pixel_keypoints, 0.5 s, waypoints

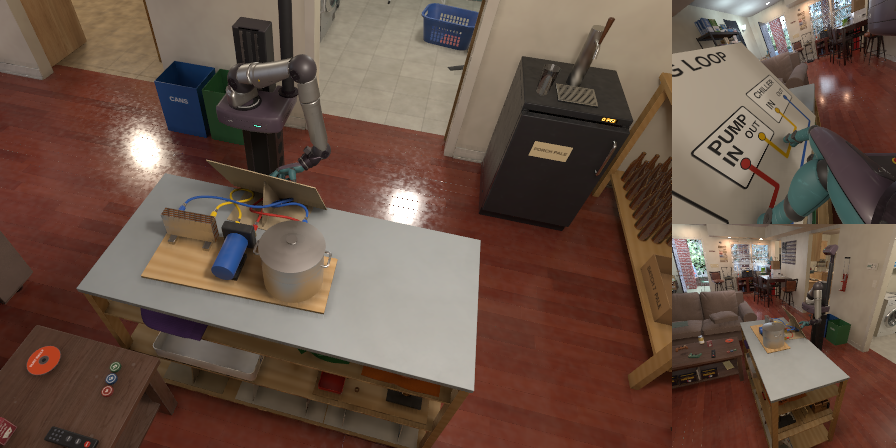R -227 -135 1787, -29 95 -9, -95 -27 18, 96, tips 16 -13 122, 24 106 124, 7 108 125, -10 40 66, -21 39 59. Base. Camera 1325, 4 -66 -75

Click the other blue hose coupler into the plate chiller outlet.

R452411494454458495431448494t499500500i500500500m499492502r500500500l500500500 B500500500
